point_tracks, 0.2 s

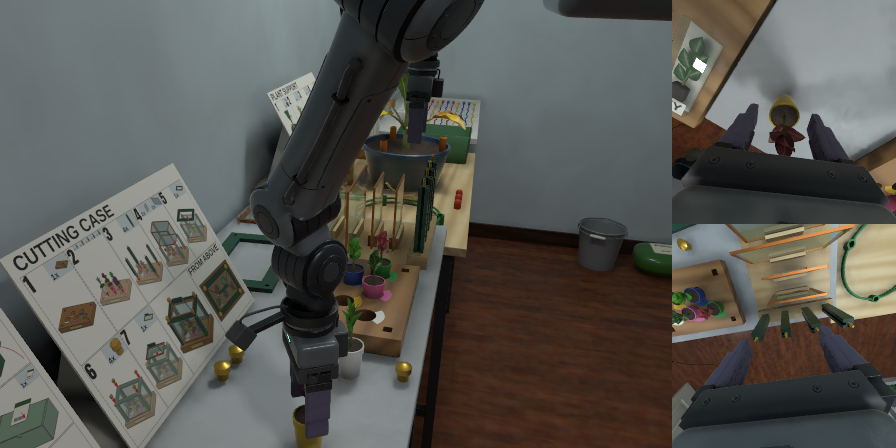R 175 -199 1276, -3 92 38, 23 -37 90, 94. L -35 235 764, -2 92 38, -28 -37 88, 70. Base. Camera 571, 3 -92 -38
0: (420.8, 74.1, 1.230)
1: (413.4, 137.0, 1.224)
2: (418.9, 125.1, 1.327)
10: (308.3, 325.4, 0.719)
11: (299.8, 383.9, 0.804)
12: (316.7, 428.6, 0.725)
base: (0.000, 0.000, 0.000)

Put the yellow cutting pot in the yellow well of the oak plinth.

0: (420.7, 74.2, 1.230)
1: (413.2, 137.1, 1.225)
2: (418.7, 125.2, 1.327)
10: (308.5, 331.9, 0.723)
11: (299.8, 389.3, 0.808)
12: (316.6, 434.5, 0.729)
